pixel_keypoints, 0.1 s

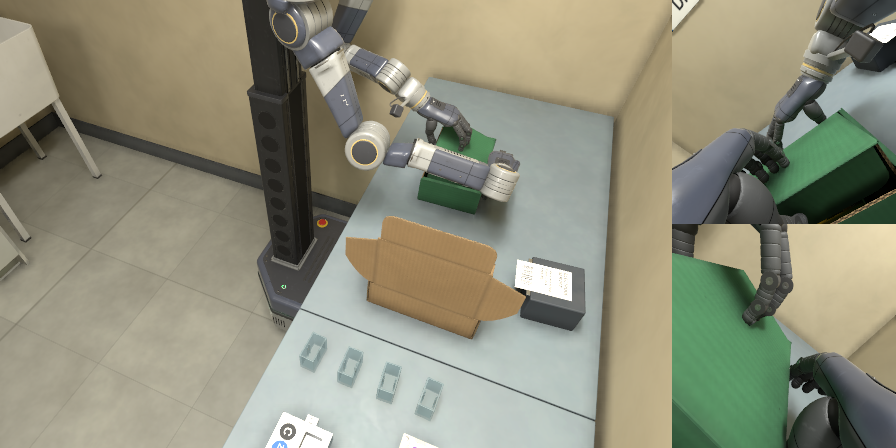R 412 -121 1256, 14 36 92, 35 -89 29, 87, tips 15 -5 124, 21 97 125, 4 98 126, -13 99 121, -27 99 105. L 299 -208 1253, 29 71 64, -90 -4 44, 54, tips 16 -14 125, 21 -81 125, 4 -84 125, -13 -78 121, -27 -79 109. Base. Camera 1783, 0 -67 -74

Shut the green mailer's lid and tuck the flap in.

R659398501646459500657404502t501499499i502502499m500500500r500500500l500499501 L598323506595382502616381506t500491499i500504500m500502500r500502500l500500500 B500500500
